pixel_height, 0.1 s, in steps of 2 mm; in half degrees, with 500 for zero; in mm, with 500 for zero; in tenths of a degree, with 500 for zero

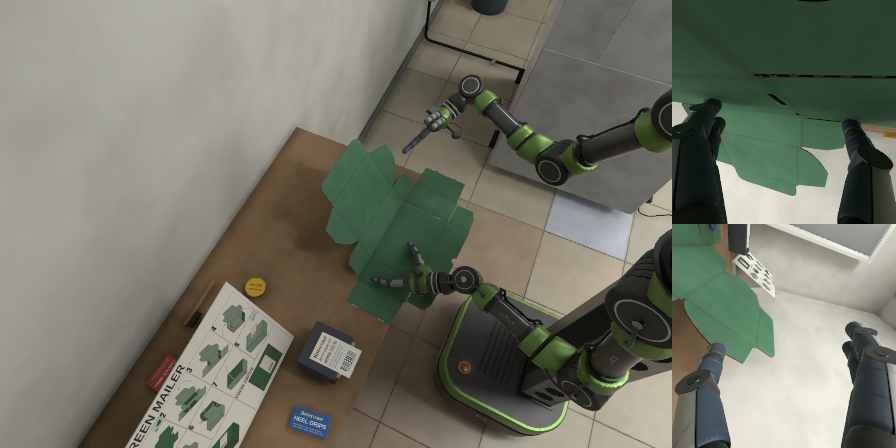R 229 1037 859, -66 -16 -73, 34 -93 -11, 126, tips 0 -76 145, 12 74 147, -12 74 147. L 158 1224 534, -53 52 67, -76 6 -65, 126, tips 0 75 145, 12 -75 146, -12 -74 147. Base. Camera 2043, -1 88 48, 100 1 0

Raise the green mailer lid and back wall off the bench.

R421146495490509486495t500509501i500492500m500492500 L393260413495498494499t500496502i500508503m500500500 B500500500
